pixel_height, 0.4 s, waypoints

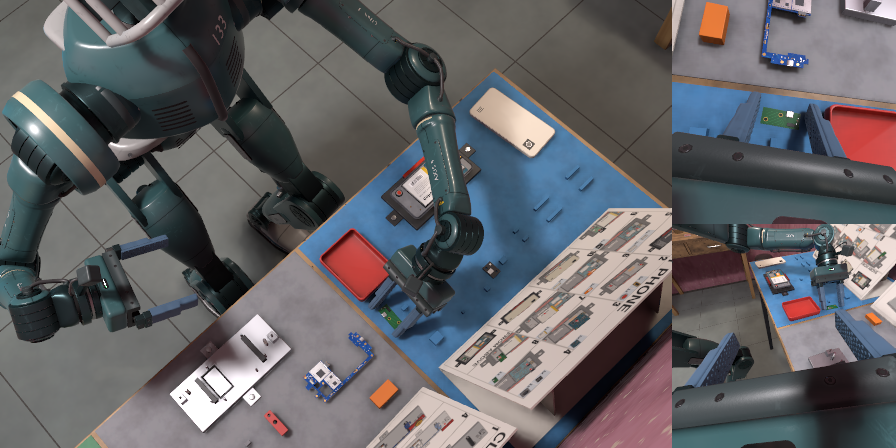R -308 1199 408, 85 32 41, 48 -18 -86, 110. L 16 1384 385, -54 73 -43, -62 0 78, 52. Base. Camera 1400, -5 93 37, 100 5 0

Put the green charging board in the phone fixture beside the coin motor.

R174271201 L387316013500500499489 B500500500
